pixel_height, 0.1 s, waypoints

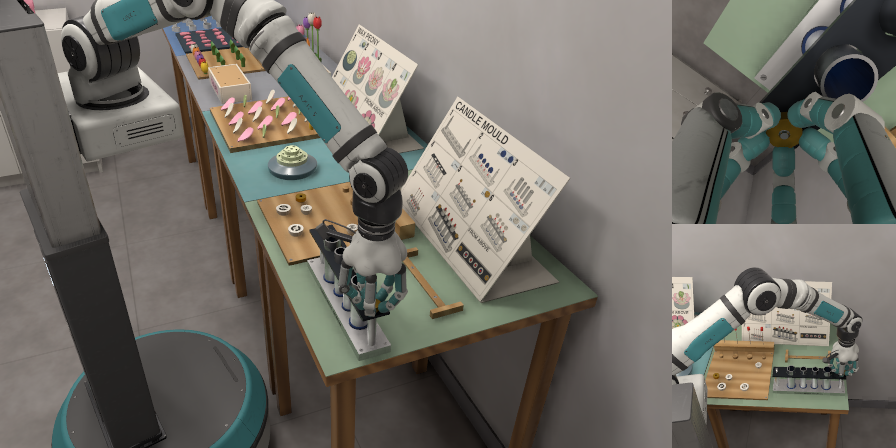R 62 688 771, 0 100 0, 99 0 14, 22, tips 0 -18 146, 18 -6 146, 12 16 146, -11 15 146, -18 -7 146. Camera 799, 0 56 83, 100 0 0

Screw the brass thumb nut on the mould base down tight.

R372299112500575500486t500509495i488504494m492491494r507490494l511504494
